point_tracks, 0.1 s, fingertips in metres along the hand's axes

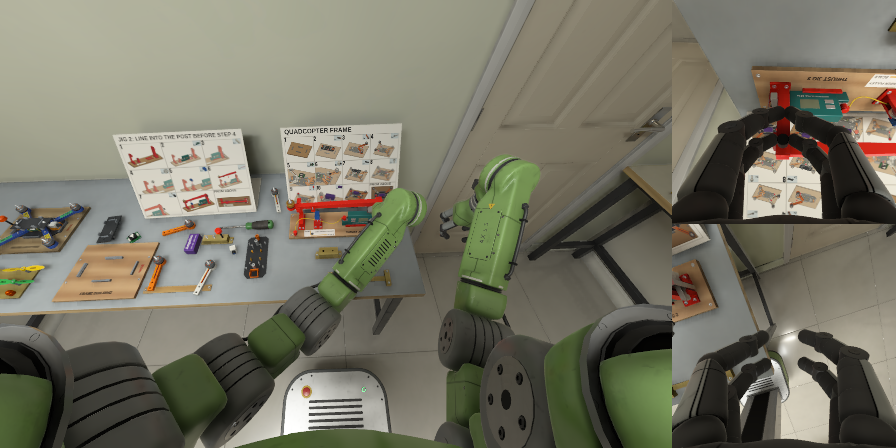R 341 22 686, 6 42 90, 97 19 -15, 32, tips 19 -24 147, 18 24 147, -18 24 147, -18 -24 146. L 145 -25 789, -2 4 100, -100 4 -2, 0, tips 19 7 146, 18 -6 146, -18 -14 147, -18 13 147. Base. Head -2 54. Camera 738, 0 -59 -81
0: (475.0, 210.7, 0.578)
1: (446.1, 228.9, 0.690)
2: (465.1, 232.4, 0.682)
3 thumb: (0.019, -0.024, 0.147)
4 index: (0.018, 0.024, 0.147)
5 middle: (-0.018, 0.024, 0.147)
6 ring: (-0.018, -0.024, 0.146)
10: (388.6, 212.2, 0.669)
11: (376.6, 215.5, 0.789)
12: (382.7, 215.3, 0.790)
13 thumb: (0.019, 0.007, 0.146)
14 index: (0.018, -0.006, 0.146)
15 middle: (-0.018, -0.014, 0.147)
16 ring: (-0.018, 0.013, 0.147)
base: (0.000, 0.000, 0.000)
head: (-0.030, 0.938)

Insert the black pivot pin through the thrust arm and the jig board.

0: (475.1, 210.8, 0.578)
1: (446.1, 228.9, 0.690)
2: (465.1, 232.4, 0.682)
3 thumb: (0.019, -0.024, 0.146)
4 index: (0.018, 0.023, 0.147)
6 ring: (-0.018, -0.023, 0.146)
10: (388.0, 209.1, 0.675)
11: (376.2, 212.7, 0.795)
12: (382.3, 212.5, 0.795)
13 thumb: (0.019, 0.005, 0.146)
14 index: (0.018, -0.004, 0.145)
15 middle: (-0.018, -0.009, 0.145)
16 ring: (-0.018, 0.007, 0.145)
